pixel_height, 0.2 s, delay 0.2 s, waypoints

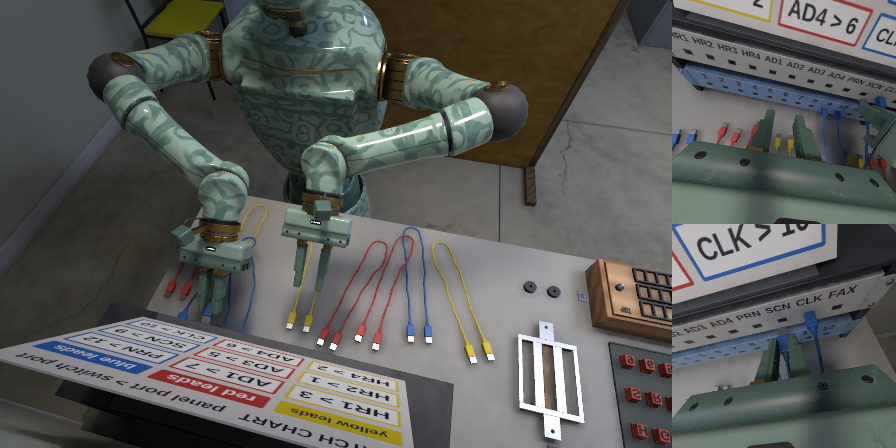R -234 646 276, -17 65 -74, -97 2 24, 14. L -59 615 305, -18 64 -75, -97 0 24, 27. Base. Camera 805, -1 82 57, 100 2 0

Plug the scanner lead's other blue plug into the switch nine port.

R203313158501500500486 L307281189501500500500 B500500500
